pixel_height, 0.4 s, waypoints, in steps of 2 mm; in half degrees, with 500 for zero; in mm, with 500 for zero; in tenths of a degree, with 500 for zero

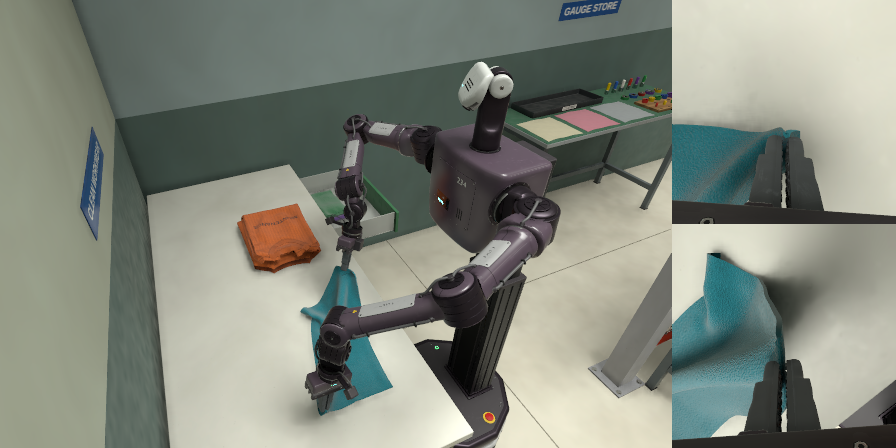R 3 977 1062, -18 95 -26, 41 31 86, 4. L -61 1044 596, -16 98 -14, -86 -21 -46, 3. Base. Camera 1921, -2 60 80, 100 3 0

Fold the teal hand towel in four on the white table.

R329254506500500500499 L322405439500504500499 B500500500
